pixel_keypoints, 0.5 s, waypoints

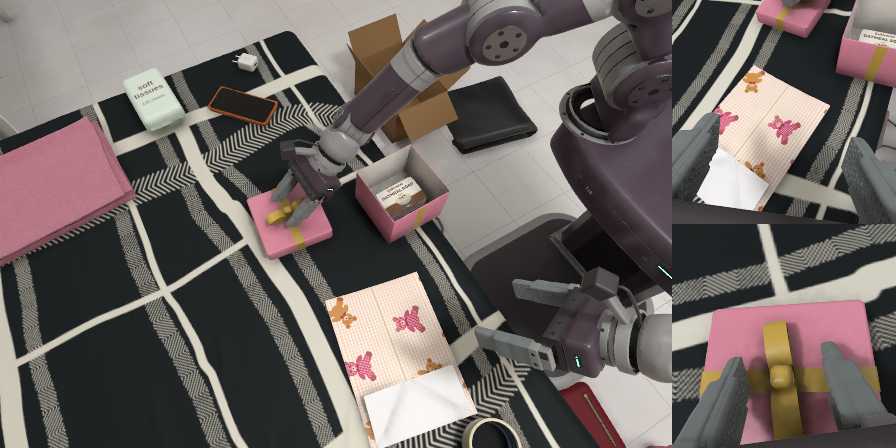R -99 -31 831, -59 64 48, -51 -76 39, 56. L 229 120 558, -62 -4 79, 69 -52 51, 94. Camera 1330, -1 -44 -90

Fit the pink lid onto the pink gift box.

R484412500454486510447466491 L767664500686593500646672500
